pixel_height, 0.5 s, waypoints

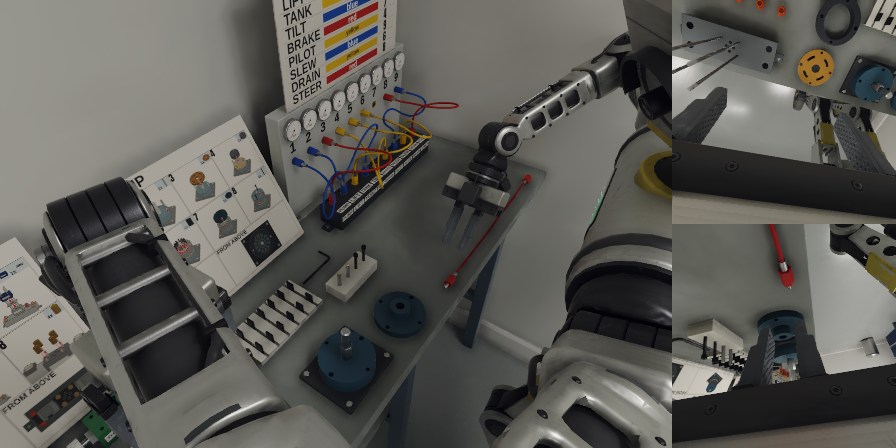R 209 636 651, -38 80 -47, 77 -1 -64, 22. L -167 417 233, 0 100 0, 57 0 82, 110. Base. Camera 735, -3 67 74, 100 4 0

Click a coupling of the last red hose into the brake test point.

R455261056497495504500 L183384317 B500500500
